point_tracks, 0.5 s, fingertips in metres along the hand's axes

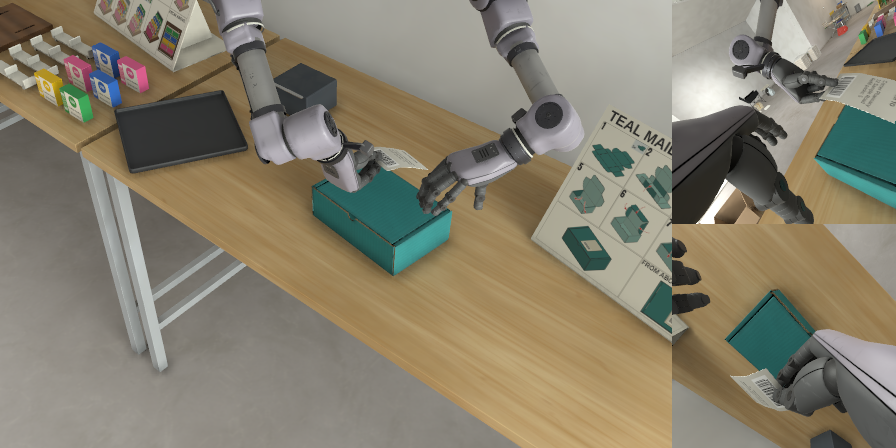R 74 -118 1479, 60 -32 73, -16 85 51, 0, tips 15 41 124, 21 52 125, 5 52 125, -12 43 55, -28 41 51. L 202 -42 1393, -26 74 62, 95 9 29, 92, tips 15 7 125, 25 -100 126, 5 -100 125, -16 -100 122, -38 -96 106. Base. Camera 1915, 0 -74 -67
0: (336.0, 177.5, 1.392)
1: (376.0, 154.5, 1.474)
2: (374.0, 164.1, 1.484)
3 thumb: (0.015, 0.041, 0.124)
4 index: (0.021, 0.052, 0.125)
5 middle: (0.005, 0.052, 0.125)
6 ring: (-0.012, 0.043, 0.055)
7 little: (-0.028, 0.041, 0.051)
10: (475.5, 144.3, 1.319)
11: (479.0, 202.4, 1.409)
12: (420.9, 196.0, 1.377)
13 thumb: (0.015, 0.007, 0.125)
14 index: (0.025, -0.100, 0.126)
15 middle: (0.005, -0.100, 0.125)
16 ring: (-0.016, -0.100, 0.122)
17 little: (-0.038, -0.096, 0.106)
base: (0.000, 0.000, 0.000)

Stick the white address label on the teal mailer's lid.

0: (336.1, 177.5, 1.392)
1: (376.0, 154.6, 1.474)
2: (374.0, 164.1, 1.484)
3 thumb: (0.017, 0.052, 0.120)
4 index: (0.020, 0.045, 0.122)
5 middle: (0.005, 0.048, 0.124)
6 ring: (-0.012, 0.043, 0.056)
7 little: (-0.028, 0.040, 0.051)
10: (475.4, 144.3, 1.319)
11: (479.0, 202.4, 1.409)
12: (420.9, 196.0, 1.377)
14 index: (0.025, -0.099, 0.126)
17 little: (-0.039, -0.098, 0.106)
base: (0.001, -0.008, 0.110)
